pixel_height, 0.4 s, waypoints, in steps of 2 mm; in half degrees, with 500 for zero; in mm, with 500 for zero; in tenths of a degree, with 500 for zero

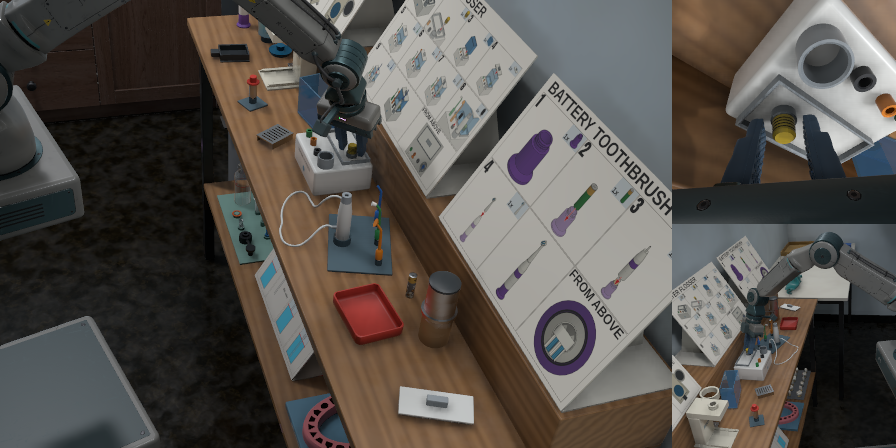R 105 927 1390, 16 94 30, -89 0 46, 30. Base. Camera 1811, 5 63 78, 100 -8 0

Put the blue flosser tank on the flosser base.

R353136451500501500500 B500500500
